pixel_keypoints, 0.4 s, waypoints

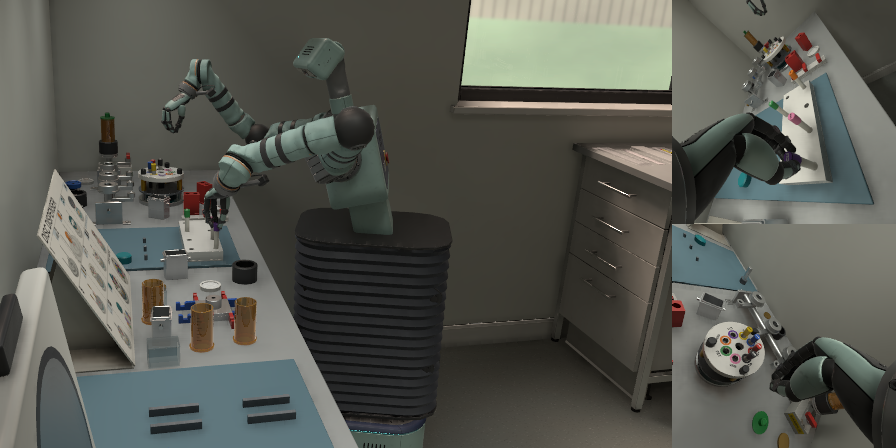R -509 -297 2349, -6 94 32, -81 14 -57, 0, tips 13 34 104, 18 44 105, 3 44 104. L -295 -1 1847, -7 94 32, 71 27 -65, 8, tips 13 -27 104, 20 -48 105, 5 -48 105. Base. Camera 713, 6 -94 -32

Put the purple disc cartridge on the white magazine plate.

R338301500t500501500i499499500m501500501 L379386498381458500376456497t501489497i499505498m501506498 B500500500
